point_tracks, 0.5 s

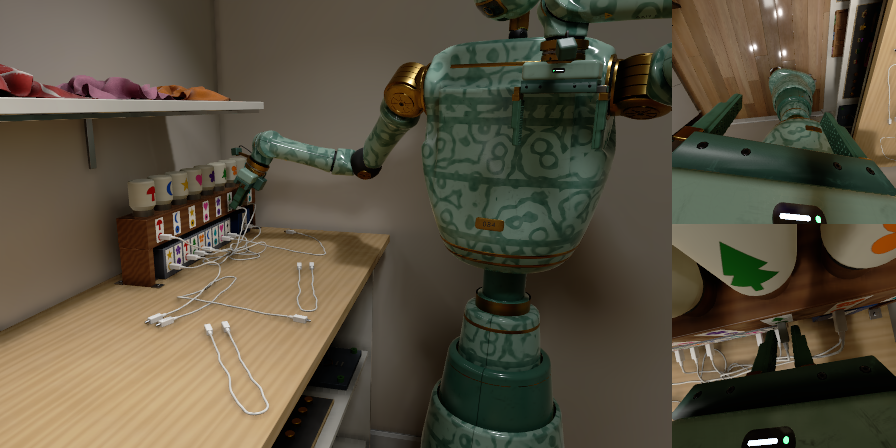R -300 -61 1560, -50 81 31, 24 -22 95, 21. L 355 -137 837, 0 97 22, -83 -13 54, 110. Base. Camera 412, 0 -97 -22
0: (253.4, 169.4, 1.522)
1: (232.7, 204.1, 1.541)
2: (238.4, 201.6, 1.579)
10: (561.6, 61.4, 0.810)
11: (513.3, 137.2, 0.872)
12: (598.5, 140.3, 0.802)
base: (0.000, 0.000, 0.000)

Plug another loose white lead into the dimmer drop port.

0: (259.2, 161.3, 1.504)
1: (238.1, 196.3, 1.523)
2: (244.2, 194.2, 1.562)
10: (561.3, 61.4, 0.810)
11: (513.1, 137.2, 0.872)
12: (598.2, 140.3, 0.802)
